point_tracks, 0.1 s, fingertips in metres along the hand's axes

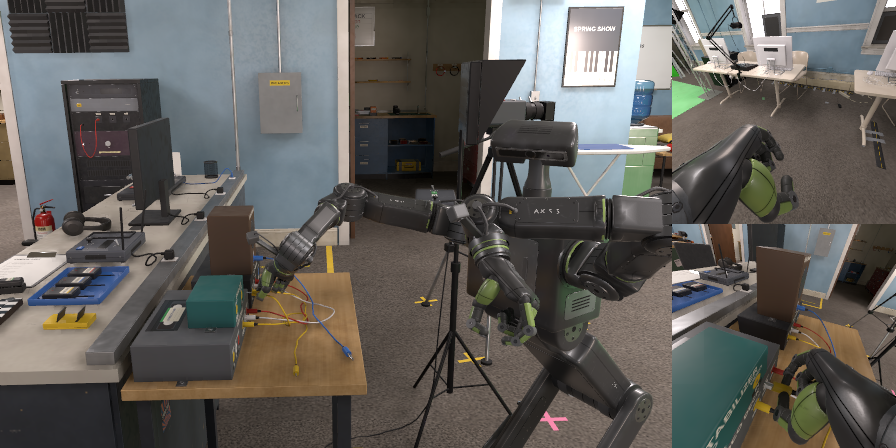R -198 191 1466, -46 86 22, -4 -26 96, 0, tips 18 38 105, 21 59 107, 6 46 62, -10 43 56, -23 42 51. L 240 183 877, -37 92 -13, -70 -19 68, 12, tips 17 -27 106, 18 -66 108, 6 -43 74, -10 -40 66, -21 -39 59. Base. Camera 1516, -1 -96 -26
0: (277.9, 257.9, 1.440)
1: (257.1, 299.3, 1.456)
2: (257.8, 296.3, 1.476)
3 thumb: (0.018, 0.038, 0.105)
4 index: (0.021, 0.059, 0.107)
5 middle: (0.006, 0.046, 0.062)
6 ring: (-0.010, 0.043, 0.056)
7 little: (-0.023, 0.042, 0.051)
10: (517.7, 269.6, 0.892)
11: (482.7, 339.4, 0.888)
12: (501.6, 346.4, 0.866)
13 thumb: (0.017, -0.027, 0.106)
14 index: (0.018, -0.066, 0.108)
15 middle: (0.006, -0.043, 0.074)
16 ring: (-0.010, -0.040, 0.066)
17 little: (-0.021, -0.039, 0.059)
base: (0.000, 0.000, 0.000)

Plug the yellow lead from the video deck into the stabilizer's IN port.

0: (277.9, 257.9, 1.440)
1: (257.0, 299.4, 1.456)
2: (257.8, 296.3, 1.475)
3 thumb: (0.021, 0.050, 0.099)
4 index: (0.021, 0.048, 0.100)
5 middle: (0.006, 0.045, 0.063)
7 little: (-0.022, 0.043, 0.050)
10: (517.6, 269.6, 0.892)
11: (482.7, 339.6, 0.888)
12: (501.4, 346.4, 0.866)
16 ring: (-0.010, -0.040, 0.065)
